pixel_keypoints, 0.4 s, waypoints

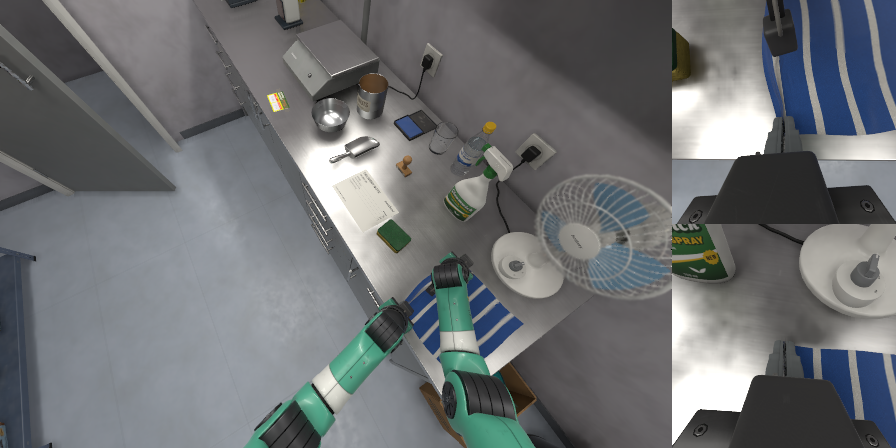R 387 115 768, 54 -3 84, 57 75 -34, 2. L 196 236 714, 42 9 90, 56 76 -33, 2. Base. Head 0 66. Camera 1674, 0 -41 -91

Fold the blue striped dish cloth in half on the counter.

R621572469627553466630558470 L559648462571628468568622463 B500500500
